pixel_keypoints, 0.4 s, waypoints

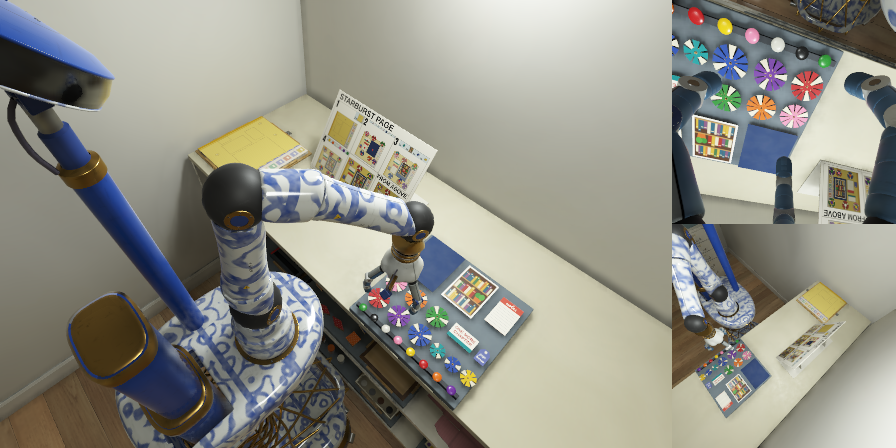R 142 151 885, 0 62 78, -52 -67 53, 114, tips 0 -66 147, 56 32 147, -56 32 147. Base. Camera 983, 0 -62 -79

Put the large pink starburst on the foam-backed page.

R566545621568607618551558601t500511500i486491500m514491500 B500500500
